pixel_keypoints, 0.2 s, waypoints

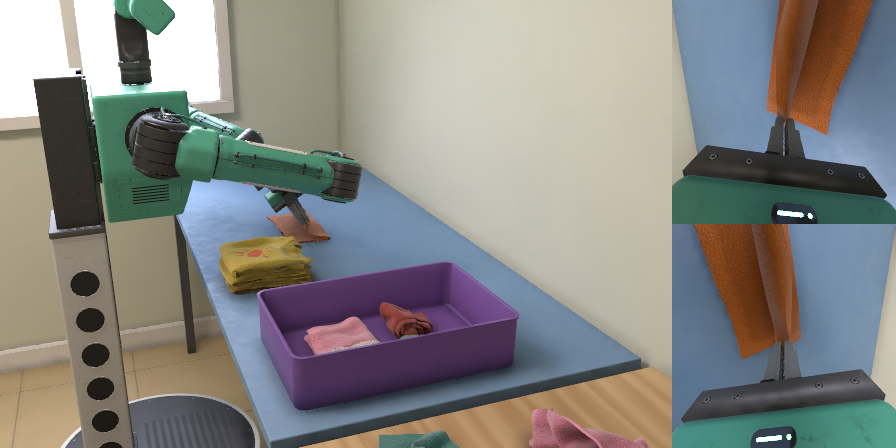R -93 -14 2018, 49 75 45, 81 -58 8, 3. L -163 -83 2205, 48 75 45, -81 58 -10, 4. Base. Camera 740, -2 -94 -34

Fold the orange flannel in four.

R440453501461502501465497501 L422423500439471500447462501 B500500500
